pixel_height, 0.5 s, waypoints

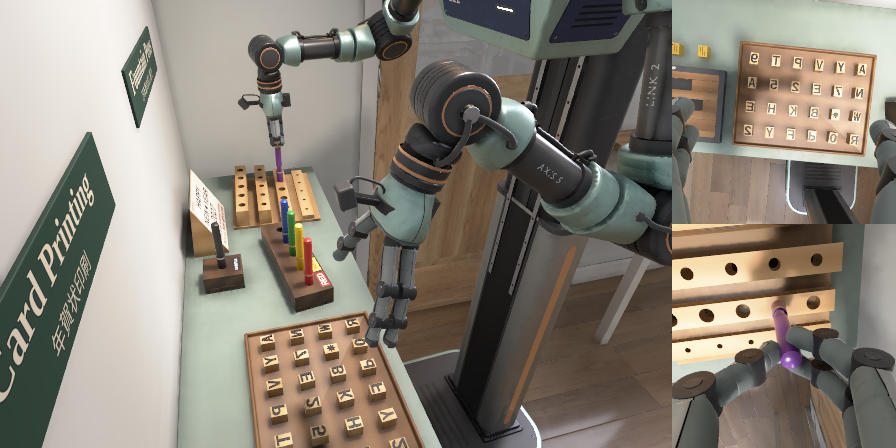R -156 475 1084, 3 99 11, -16 -10 98, 2, tips 0 -10 144, 12 10 145, -12 9 146. L 30 356 388, -35 93 -11, -29 0 96, 126, tips 0 75 145, 12 -74 147, -12 -74 147. Base. Camera 625, 0 56 83, 100 0 0

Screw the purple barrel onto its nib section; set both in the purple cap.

R277145139500500500498t500512494i500489496m500489495 L359287269 B500500500
